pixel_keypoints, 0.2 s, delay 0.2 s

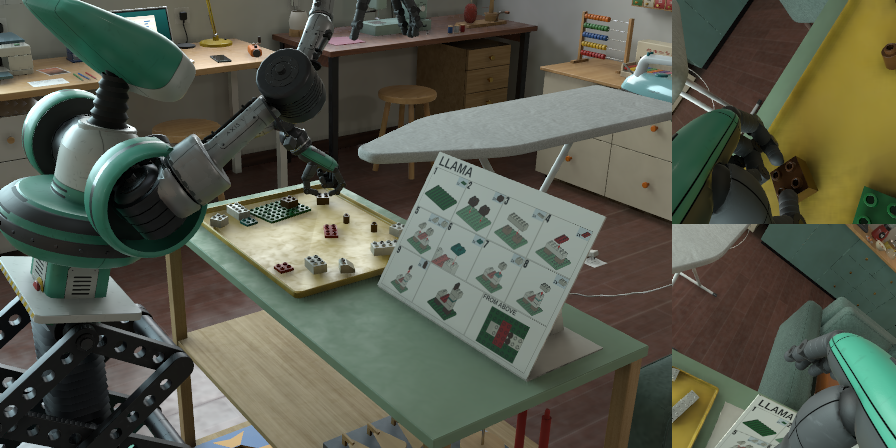R 87 -369 1592, -1 92 39, 89 -17 43, 96, tips 15 -12 123, 21 106 124, 4 106 125, -13 107 122, -28 104 102. L -33 -70 2135, -2 92 38, -100 0 -6, 13, tips 17 -27 106, 18 -67 108, 6 -44 74, -10 -40 66, -22 -39 59. Base. Camera 1536, 0 -92 -38

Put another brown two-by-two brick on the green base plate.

R546128500 L487392500481458500492458500t500495500i500505500m500500500r500500500l501500499 B500500500
